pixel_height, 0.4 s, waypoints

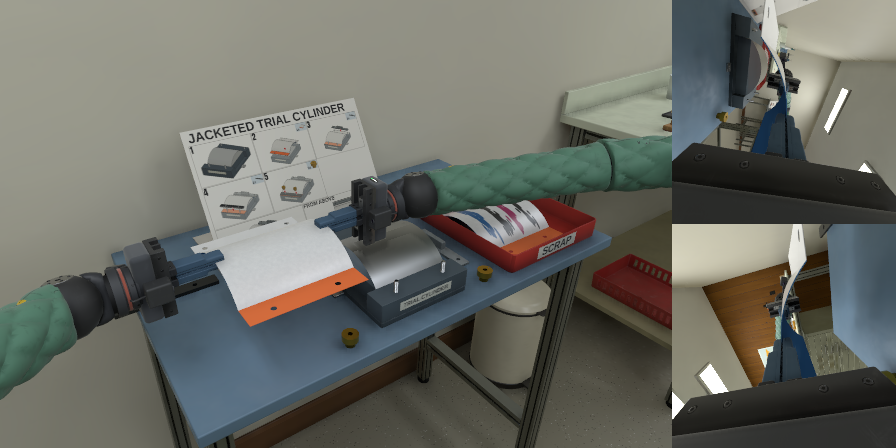R -30 427 756, -84 0 -54, 1 100 -1, 1. L -193 427 653, 84 0 54, -1 -100 0, 1. Base. Camera 597, -1 49 87, 100 2 0

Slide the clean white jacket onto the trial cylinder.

R322224169500500500521 L214259171500500500499 B500500500
